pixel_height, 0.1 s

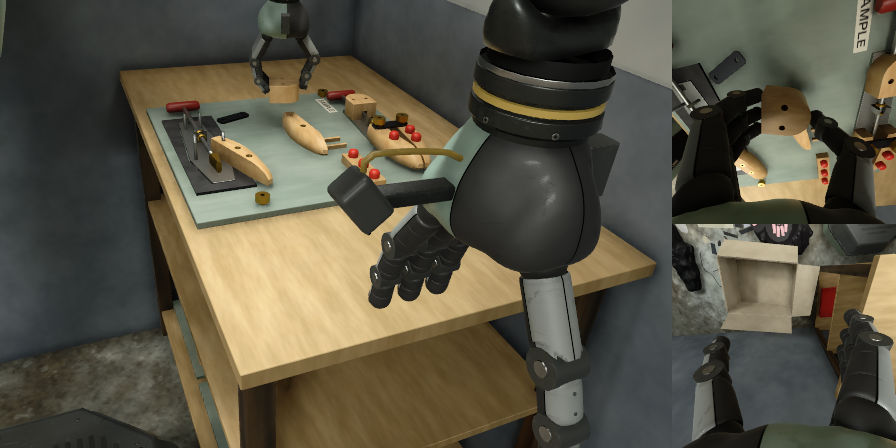R 97 246 259, 0 100 0, -41 0 91, 126, tips 0 -75 145, 23 74 147, 0 74 147, -23 74 147. L -78 364 1085, -1 100 2, 99 0 13, 52, tips 0 38 145, 23 -31 146, 0 -32 146, -23 -32 147. Base. Camera 467, 3 53 85, 100 -6 0

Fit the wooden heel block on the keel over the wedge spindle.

R471351221500500500500 L262080104500453500485t500482496i500510498m500509498r500510498 B500500500
